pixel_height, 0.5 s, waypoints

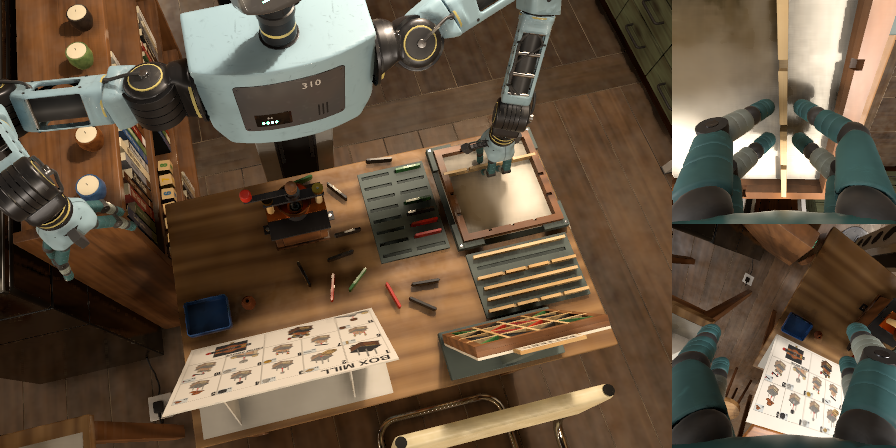R -439 878 308, 0 100 0, 73 0 68, 112, tips 19 -66 131, 19 66 131, -19 66 131, -19 -66 131. L 359 1210 625, 4 100 0, -22 1 98, 16, tips 19 16 131, 19 -16 131, -19 -16 131, -19 16 131. Base. Camera 1232, -2 93 36, 100 2 0

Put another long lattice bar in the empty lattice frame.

R092241354r500500500 L497169058500500500495t500496500i500504500m500504500r500496500 B500500500
